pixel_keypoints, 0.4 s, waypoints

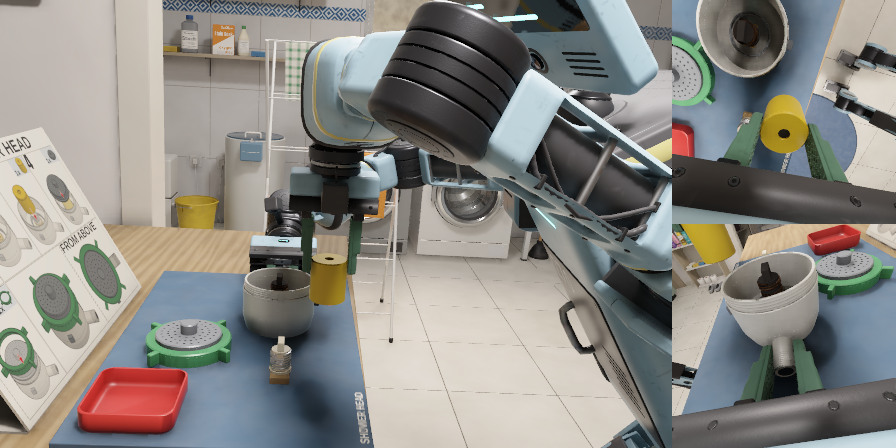R -88 115 996, 1 64 -77, -100 -4 -5, 21. L -9 51 826, -6 96 26, 100 5 5, 47. Base. Camera 1254, 6 -96 -26

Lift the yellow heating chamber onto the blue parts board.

R448532500450607499438607501 L497502517514633516471631517 B500500500
